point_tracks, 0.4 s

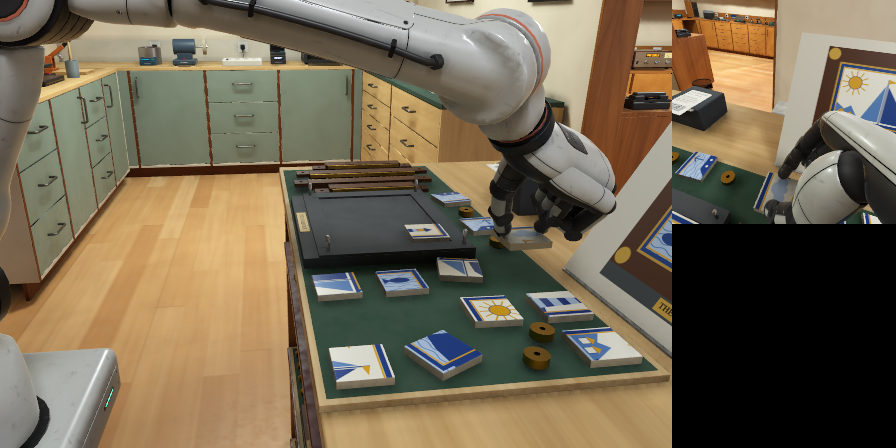R 249 -2 716, -7 63 77, 99 -5 14, 19, tips 21 39 177, 22 93 178, 9 63 89, -14 60 79, -31 60 72. Base. Camera 346, 1 -93 -36
0: (559.9, 155.2, 0.624)
1: (510.5, 222.4, 0.714)
2: (538.0, 220.8, 0.719)
3: (0.021, 0.039, 0.177)
4: (0.022, 0.093, 0.178)
5: (0.009, 0.063, 0.089)
6: (-0.014, 0.060, 0.079)
7: (-0.031, 0.060, 0.072)
base: (0.000, 0.000, 0.000)

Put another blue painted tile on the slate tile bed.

0: (556.3, 154.2, 0.627)
1: (513.8, 220.5, 0.719)
2: (530.7, 219.7, 0.721)
3: (0.023, 0.065, 0.169)
4: (0.026, 0.068, 0.170)
5: (0.009, 0.063, 0.090)
6: (-0.014, 0.061, 0.079)
7: (-0.030, 0.059, 0.072)
